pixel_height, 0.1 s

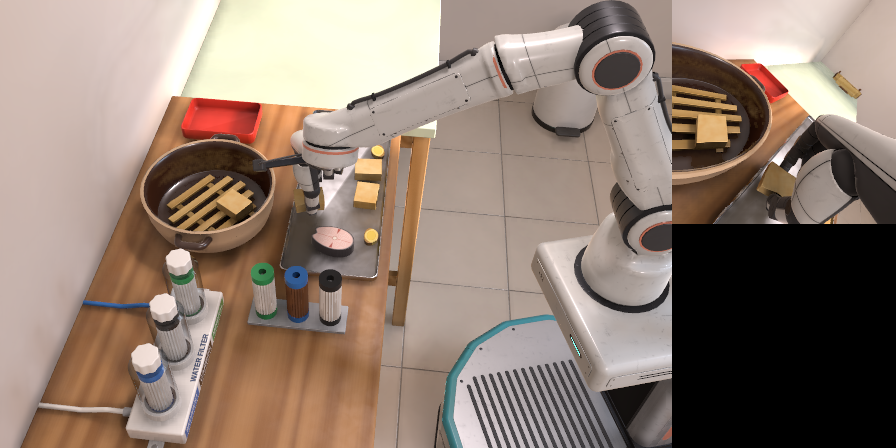R -43 992 965, 0 100 1, -15 -1 99, 20, tips 21 36 176, 21 95 178, 9 62 99, -14 58 88, -31 57 79. Base. Camera 1048, 1 74 67, 100 -1 0

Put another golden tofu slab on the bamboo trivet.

R303178099500483500497t500502500i500498500m500500501r500500500l501500500 B500500500
